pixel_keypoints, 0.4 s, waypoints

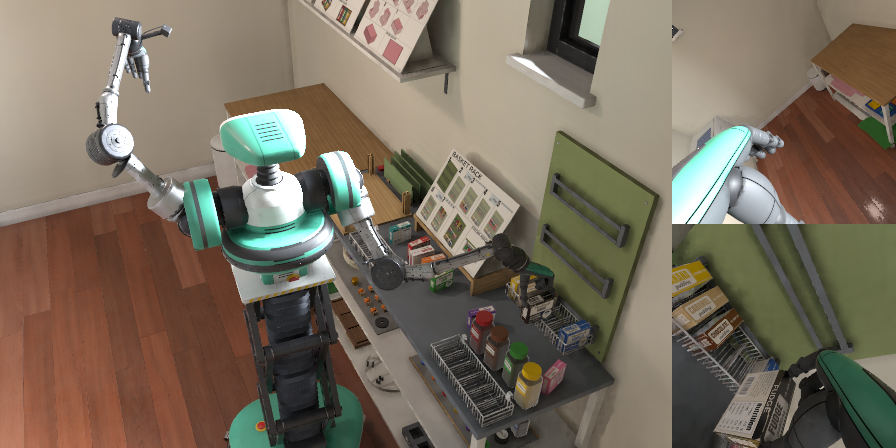R 593 217 1819, 20 95 25, 92 -27 27, 56, tips 15 -1 125, 15 96 126, 7 45 63, -10 43 56, -22 42 51. L -570 -427 1864, 4 80 60, 32 56 -77, 96, tips 15 12 123, 21 -106 124, 4 -106 125, -13 -107 122, -28 -104 102. Base. Camera 1543, -4 -80 -60

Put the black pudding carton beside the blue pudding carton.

R722557527718618527735608524t500517501i500483502m500500500r500500500l501500500 L301228500 B500500500
